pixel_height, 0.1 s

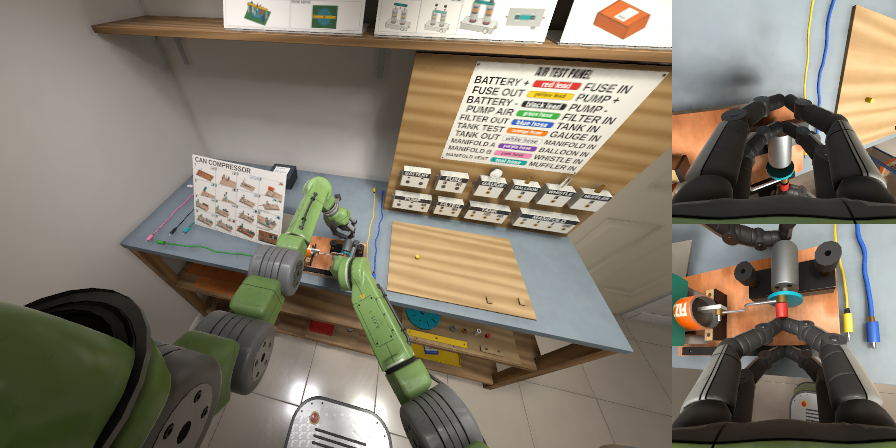R 24 706 437, -9 81 59, 95 24 -19, 0, tips 19 -7 146, 18 5 147, -18 7 146, -18 -5 147. L 49 695 582, 43 90 8, 89 -41 -21, 0, tips 18 6 147, 18 -6 147, -18 -7 147, -18 5 147. Base. Camera 772, 0 74 67, 100 0 0

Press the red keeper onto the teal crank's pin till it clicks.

R342265065t500504499i500495498m500495498r500505497 L348232076500500500500t500496498i500506497m500505497r500495497
